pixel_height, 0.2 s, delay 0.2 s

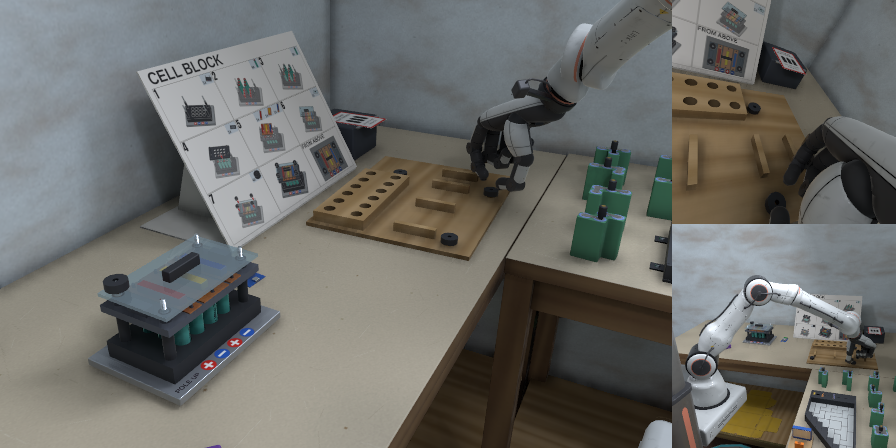R 286 441 1065, -11 99 -4, -41 0 91, 16, tips 24 40 155, 25 93 156, 9 61 105, -14 58 93, -31 55 84. Base. Camera 469, 0 44 90, 100 0 0

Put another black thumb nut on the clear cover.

R490186026500500500499t500500500i500500500m500500500r500500500l500500500 B500500500
